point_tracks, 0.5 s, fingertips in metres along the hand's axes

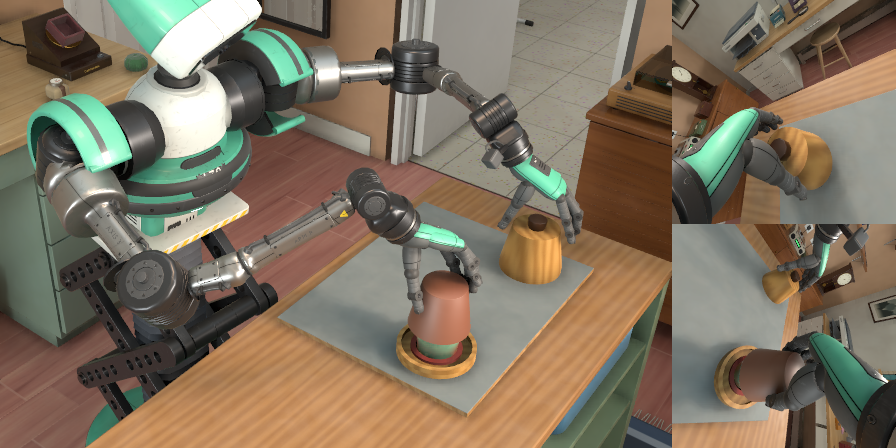R 156 107 1428, 19 94 27, 79 -31 52, 73, tips 16 6 126, 21 94 126, 4 94 125, -12 92 122, -27 91 109. L 351 10 1644, -3 84 54, -95 -19 24, 96, tips 15 13 123, 21 -108 123, 4 -106 125, -12 -108 121, -28 -104 103. Base. Camera 1877, 3 -83 -55
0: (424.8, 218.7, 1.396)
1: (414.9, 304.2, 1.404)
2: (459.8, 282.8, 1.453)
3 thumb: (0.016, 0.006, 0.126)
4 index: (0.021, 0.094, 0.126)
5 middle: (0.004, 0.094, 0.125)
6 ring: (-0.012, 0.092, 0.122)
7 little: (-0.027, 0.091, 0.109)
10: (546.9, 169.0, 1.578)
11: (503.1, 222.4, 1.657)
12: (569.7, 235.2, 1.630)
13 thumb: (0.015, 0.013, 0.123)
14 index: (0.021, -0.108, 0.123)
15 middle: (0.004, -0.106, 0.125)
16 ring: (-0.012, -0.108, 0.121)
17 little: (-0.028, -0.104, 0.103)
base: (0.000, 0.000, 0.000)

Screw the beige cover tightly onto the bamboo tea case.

0: (421.0, 244.3, 1.420)
1: (415.5, 326.5, 1.432)
2: (452.9, 307.9, 1.473)
3 thumb: (0.017, 0.036, 0.123)
4 index: (0.020, 0.071, 0.126)
5 middle: (0.004, 0.087, 0.125)
7 little: (-0.028, 0.094, 0.107)
10: (545.4, 175.6, 1.585)
11: (501.9, 228.5, 1.664)
12: (568.2, 241.3, 1.637)
13 thumb: (0.015, 0.011, 0.123)
14 index: (0.021, -0.105, 0.124)
15 middle: (0.004, -0.105, 0.125)
16 ring: (-0.012, -0.105, 0.122)
17 little: (-0.028, -0.103, 0.103)
